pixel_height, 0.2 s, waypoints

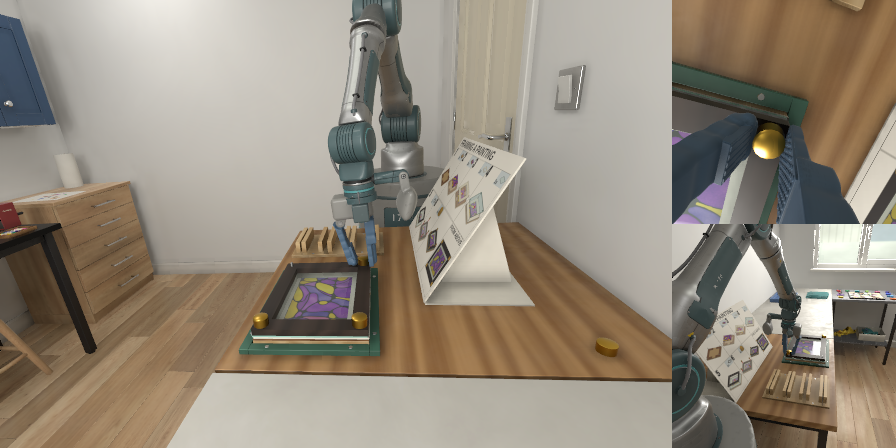R 47 303 638, 8 100 -2, 99 -8 -11, 24. Base. Camera 352, -3 32 95, 100 8 0

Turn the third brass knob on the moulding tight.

R367259049499560499477 B500500500
